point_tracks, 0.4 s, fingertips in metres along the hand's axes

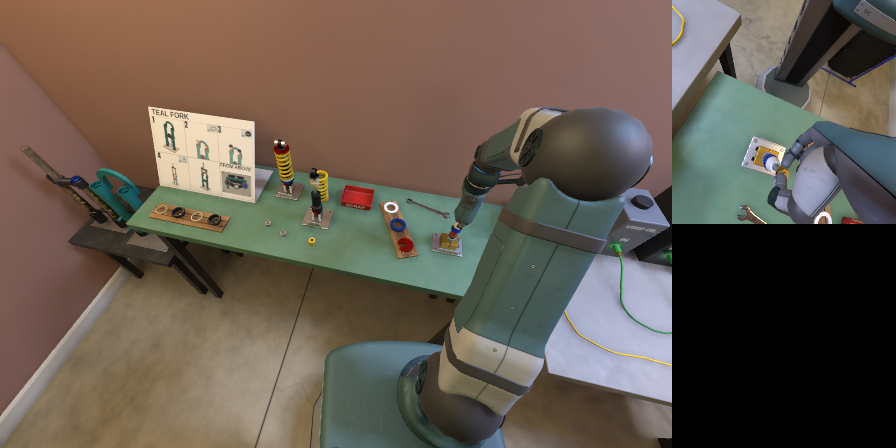R 388 -30 805, 35 8 93, -46 88 9, 3, tips 17 33 107, 18 58 107, 6 45 63. Base. Camera 798, 0 -60 -80
0: (469.5, 207.6, 0.693)
1: (466.7, 209.7, 0.804)
2: (462.7, 216.6, 0.806)
3 thumb: (0.017, 0.033, 0.107)
4 index: (0.018, 0.058, 0.107)
5 middle: (0.006, 0.045, 0.063)
base: (0.000, 0.000, 0.000)

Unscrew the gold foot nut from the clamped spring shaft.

0: (467.0, 206.1, 0.697)
1: (466.0, 209.5, 0.806)
2: (462.1, 215.5, 0.809)
3 thumb: (0.017, 0.034, 0.106)
4 index: (0.018, 0.057, 0.107)
